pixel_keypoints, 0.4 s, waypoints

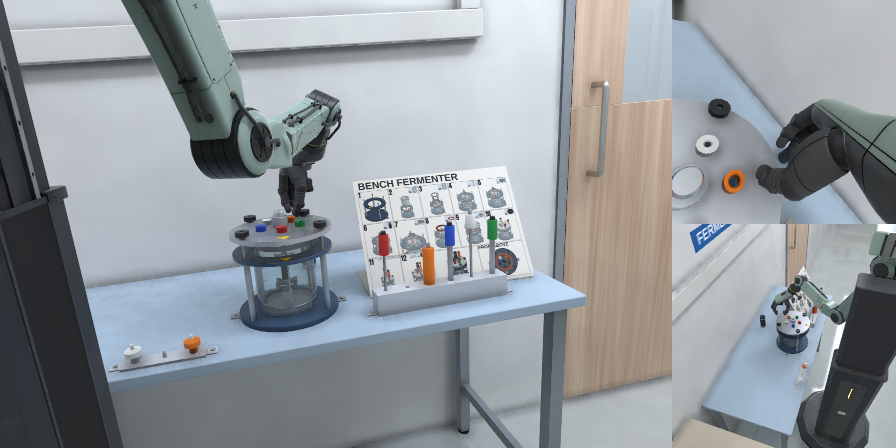R -95 -42 1090, 8 97 24, -52 -17 84, 39, tips 39 32 147, 31 90 150, 8 91 150, -13 48 79. Base. Camera 439, -8 -97 -24

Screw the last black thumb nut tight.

R462404481473479479460474485t466495499m500501500r500500500 B501500498
